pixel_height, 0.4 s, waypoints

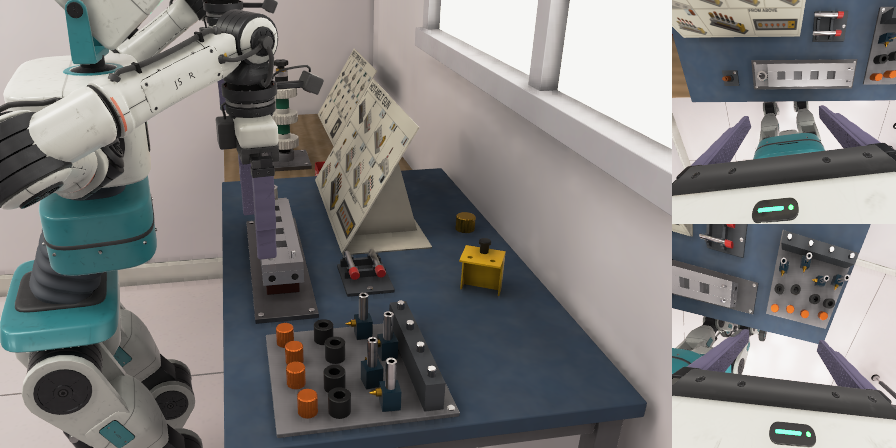R -111 394 833, 0 100 2, 26 2 -97, 128. L -201 340 1225, 0 100 0, 29 0 -96, 128. Base. Camera 627, 0 43 90, 100 1 0

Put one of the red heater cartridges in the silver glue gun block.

R275238201521544509500 L231112287 B500500500
